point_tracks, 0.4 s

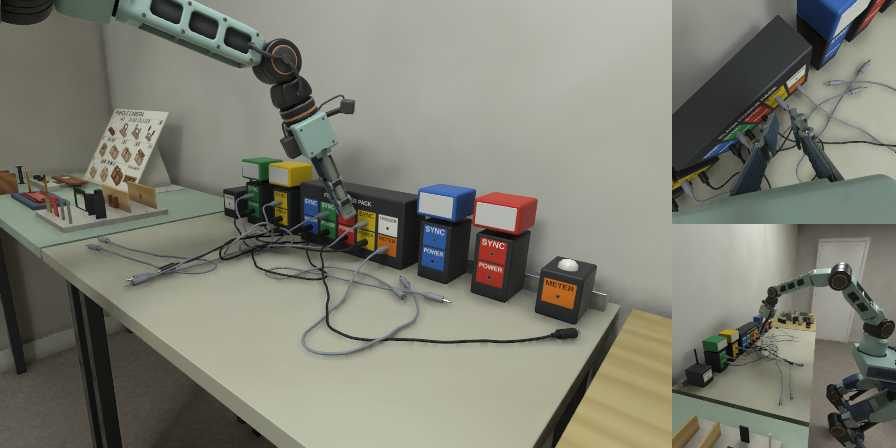R 13 -35 833, 40 82 42, 35 29 -89, 22. Base. Camera 312, 2 -96 -27
0: (315.7, 148.4, 0.783)
1: (338.0, 201.8, 0.852)
2: (345.9, 207.2, 0.814)
base: (0.000, 0.000, 0.000)

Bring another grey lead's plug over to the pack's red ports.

0: (333.3, 148.4, 0.752)
1: (363.0, 206.5, 0.800)
2: (361.3, 213.3, 0.761)
